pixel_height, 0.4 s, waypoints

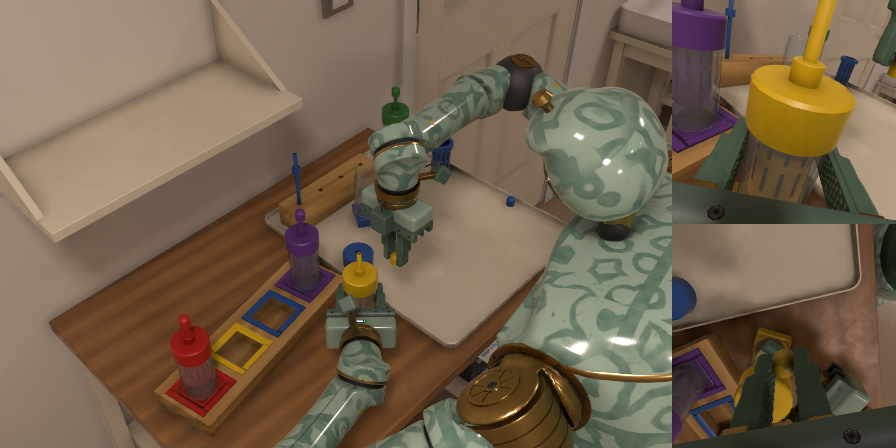R 68 850 893, 0 100 0, 70 -1 -71, 17. L 8 933 890, 2 13 99, 100 0 -2, 54. Base. Camera 1017, -2 66 75, 100 4 0

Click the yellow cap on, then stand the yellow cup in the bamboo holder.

R363232224500500501483 L359291083500500500490 B500500500
